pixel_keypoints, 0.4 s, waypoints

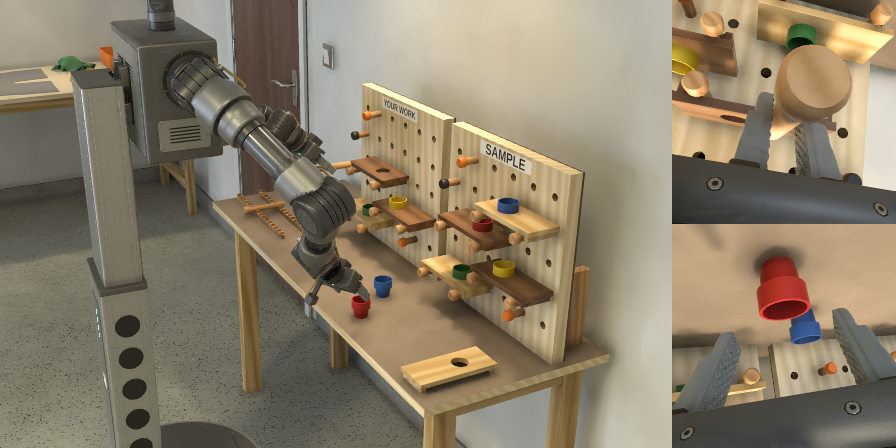R 40 171 2192, 39 44 81, -83 -21 52, 73. L -19 -162 2498, 65 52 55, -44 -34 83, 18. Base. Camera 1076, -1 -93 -38

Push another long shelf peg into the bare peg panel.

R496571500 L501383451528418450530422455 B500500500
